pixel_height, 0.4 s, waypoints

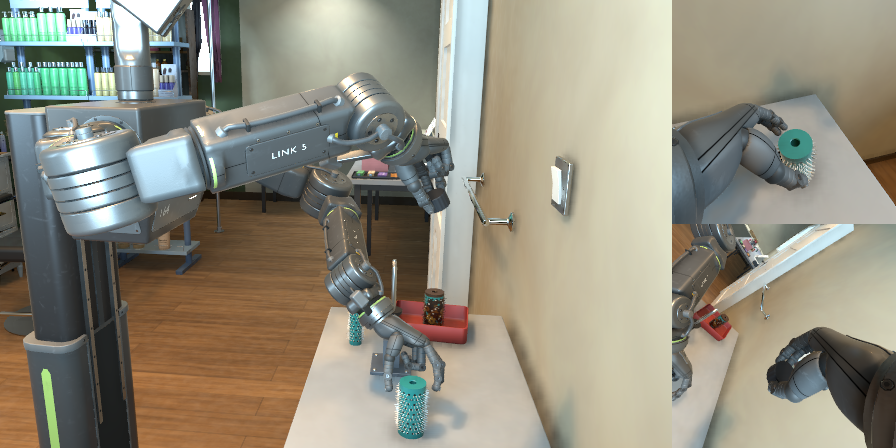R 134 170 792, 44 88 18, 34 -34 87, 24, tips 13 21 104, 20 56 105, 4 59 105, -9 36 47, -18 35 43. L 128 493 853, 2 85 -52, -100 0 -5, 64, tips 12 -1 105, 20 -78 105, 6 -78 105, -8 -34 55, -18 -33 50. Base. Camera 573, 0 25 97, 100 -1 0

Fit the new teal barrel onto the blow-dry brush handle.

R431197403500500500485t500519494i499493498m500487495r500499500l500500500 L412393067500500500478t500489500i500513500m500514500r500500500l500500500 B500500500
